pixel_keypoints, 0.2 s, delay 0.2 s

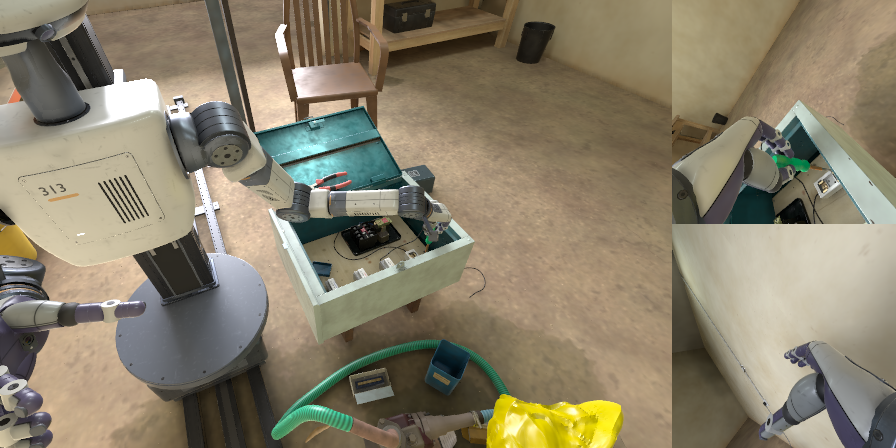R -209 107 291, 100 2 -7, -8 36 -93, 96, tips 15 -12 123, 21 106 124, 4 106 125, -13 107 122, -28 104 102. L 301 22 1075, 1 51 86, -94 30 -17, 10, tips 15 -33 124, 23 -55 124, 7 -61 126, -10 -43 56, -22 -41 51. Base. Camera 1200, -2 -70 -71

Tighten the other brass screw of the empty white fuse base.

R133677499 L612475510594512501597506507t500492498i499502500m500506498r500500501l500500500 B500500500
